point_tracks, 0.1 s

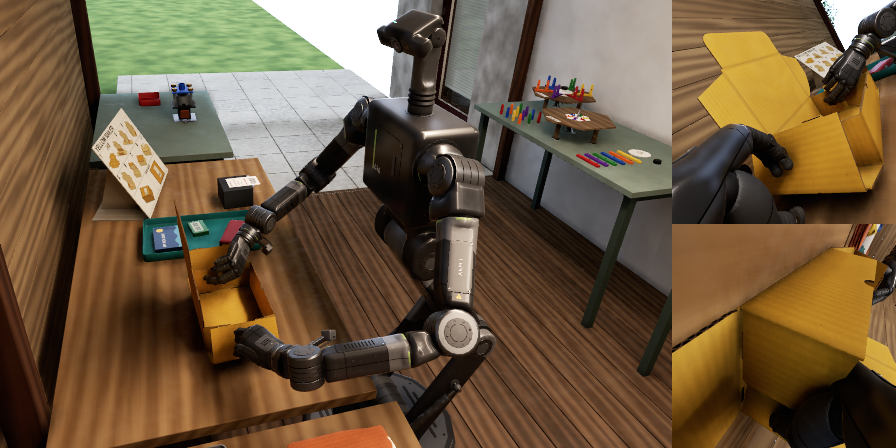R -350 149 1503, -89 45 -6, 35 60 -72, 0, tips 15 39 124, 24 52 125, 7 51 125, -10 43 56, -22 41 51. L -190 291 1237, -38 49 79, 65 74 -15, 39, tips 15 -20 124, 23 -74 125, 6 -74 125, -10 -40 66, -22 -39 59. Base. Camera 1728, 5 -87 -48
0: (247.2, 257.0, 1.510)
1: (207.5, 274.4, 1.511)
2: (208.9, 279.3, 1.496)
3: (0.015, 0.039, 0.124)
4: (0.024, 0.052, 0.125)
5: (0.007, 0.051, 0.125)
6: (-0.010, 0.043, 0.056)
7: (-0.022, 0.041, 0.051)
10: (266.0, 333.6, 1.142)
11: (259.6, 361.0, 1.233)
12: (243.2, 340.8, 1.241)
13: (0.015, -0.020, 0.124)
14: (0.023, -0.074, 0.125)
15: (0.006, -0.074, 0.125)
16: (-0.010, -0.040, 0.066)
17: (-0.022, -0.039, 0.059)
base: (0.000, 0.000, 0.000)

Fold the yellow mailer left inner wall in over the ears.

0: (247.1, 258.2, 1.513)
1: (207.3, 275.3, 1.513)
2: (208.7, 280.2, 1.499)
3: (0.014, 0.066, 0.111)
4: (0.019, 0.035, 0.116)
5: (0.006, 0.048, 0.124)
7: (-0.021, 0.041, 0.051)
10: (272.1, 337.3, 1.164)
11: (261.1, 360.9, 1.256)
12: (247.4, 339.3, 1.263)
13: (0.015, -0.021, 0.124)
14: (0.023, -0.073, 0.125)
15: (0.006, -0.073, 0.125)
17: (-0.021, -0.039, 0.059)
